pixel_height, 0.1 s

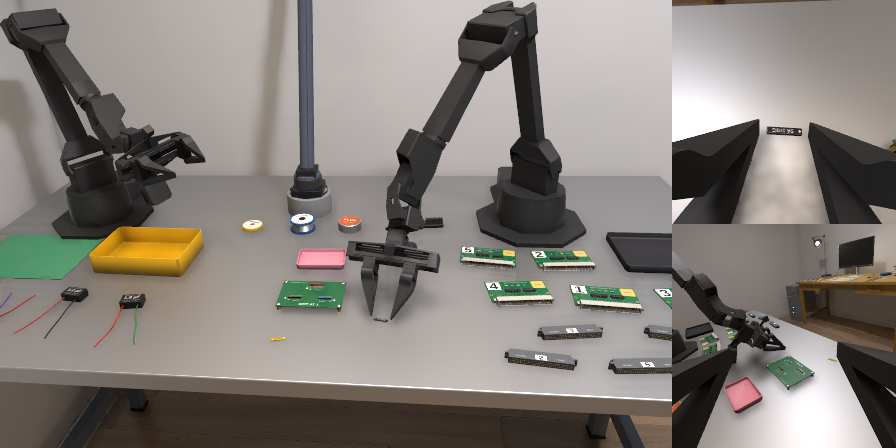R -283 334 909, 80 7 -60, -60 10 -79, 66. L 50 514 706, -24 70 -68, -95 -2 32, 31. Camera 526, -2 45 89, 100 5 0

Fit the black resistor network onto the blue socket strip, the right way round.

R186166193500500500500 L381311011500500500501
